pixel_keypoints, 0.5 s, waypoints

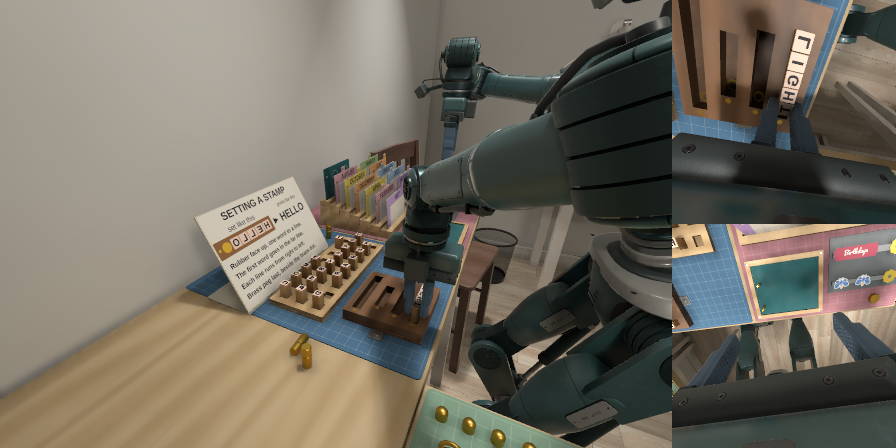R 275 -179 786, 1 91 40, 38 -38 84, 110. L 135 138 542, 1 91 41, 88 18 -43, 15. Base. Camera 387, -1 -91 -40

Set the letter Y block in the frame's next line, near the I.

R618310500 L587518492595621487565608499 B500500500
